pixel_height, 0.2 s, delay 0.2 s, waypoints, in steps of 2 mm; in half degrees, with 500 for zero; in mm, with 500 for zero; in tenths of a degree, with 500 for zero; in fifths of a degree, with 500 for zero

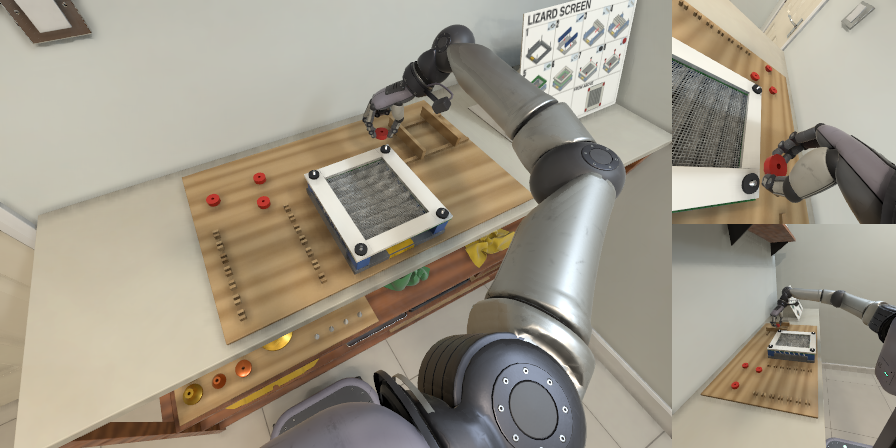R 100 413 530, 0 100 0, -98 0 20, 22, tips 13 20 104, 20 54 105, 5 55 105, -8 36 47. Base. Head -27 56. Camera 1416, 0 83 56, 100 0 0

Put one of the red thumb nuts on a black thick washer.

R385136494500494500486t501515496i499492497m500494498r500500500 B500500500
